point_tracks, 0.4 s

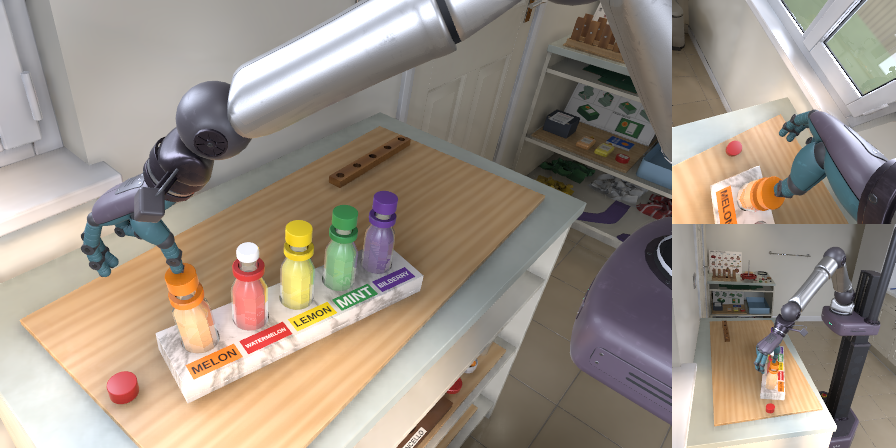R -245 53 654, -6 79 61, -98 -16 10, 67, tips -1 0 122, 24 82 125, 6 82 125, -10 40 66, -22 39 59. Base. Camera 1491, 7 -80 -60
0: (115.7, 184.2, 0.582)
1: (167.7, 272.4, 0.650)
2: (100.3, 260.6, 0.659)
3: (-0.001, 0.000, 0.122)
4: (0.024, 0.082, 0.125)
5: (0.006, 0.082, 0.125)
6: (-0.010, 0.040, 0.066)
7: (-0.022, 0.039, 0.059)
base: (0.000, 0.000, 0.000)

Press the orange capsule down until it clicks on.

0: (100.6, 196.1, 0.576)
1: (152.9, 282.5, 0.645)
2: (92.1, 272.6, 0.654)
3: (0.027, 0.017, 0.124)
4: (0.024, 0.090, 0.125)
5: (0.006, 0.090, 0.125)
6: (-0.010, 0.040, 0.065)
7: (-0.021, 0.039, 0.059)
base: (0.000, 0.000, 0.001)
